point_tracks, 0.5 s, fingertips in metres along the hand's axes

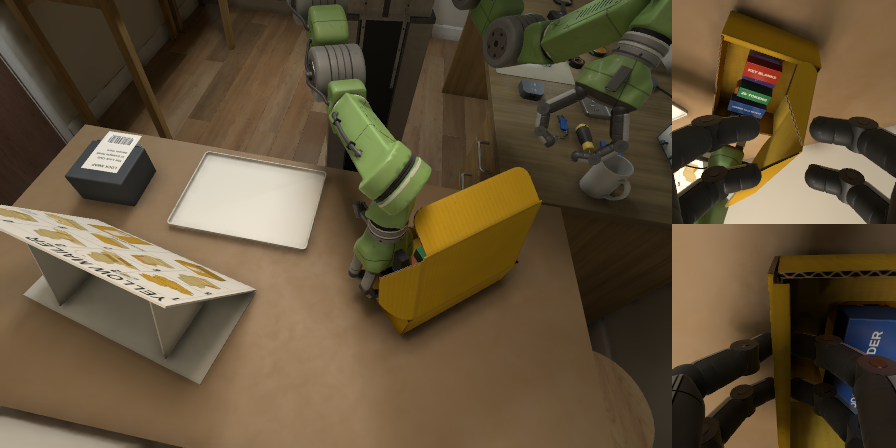R 79 107 650, 1 66 75, 88 -37 31, 4, tips 18 -11 145, 18 9 144, -18 9 144, -18 -11 144. L 359 -112 572, -40 79 46, 75 57 -34, 30, tips 19 23 130, 18 -23 131, -18 -23 131, -18 23 131. Base. Camera 642, 6 -56 -82
0: (384.0, 240.4, 0.560)
1: (372.5, 284.1, 0.646)
2: (383.4, 278.6, 0.654)
3 thumb: (0.018, -0.011, 0.145)
4 index: (0.018, 0.009, 0.144)
5 middle: (-0.018, 0.009, 0.144)
6 ring: (-0.018, -0.011, 0.144)
10: (614.6, 80.7, 0.516)
11: (572.8, 161.4, 0.563)
12: (543.2, 145.8, 0.580)
13 thumb: (0.019, 0.023, 0.130)
14 index: (0.018, -0.023, 0.131)
15 middle: (-0.018, -0.023, 0.131)
16 ring: (-0.018, 0.023, 0.131)
base: (0.000, 0.000, 0.000)

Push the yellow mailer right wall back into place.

0: (362.9, 213.8, 0.586)
1: (353.2, 258.3, 0.673)
2: (363.1, 256.0, 0.677)
3 thumb: (0.018, 0.003, 0.138)
4 index: (0.018, -0.010, 0.134)
5 middle: (-0.018, -0.009, 0.134)
6 ring: (-0.018, 0.009, 0.134)
10: (614.2, 79.8, 0.517)
11: (572.7, 160.6, 0.563)
12: (542.9, 144.9, 0.580)
14 index: (0.018, -0.024, 0.130)
15 middle: (-0.018, -0.024, 0.130)
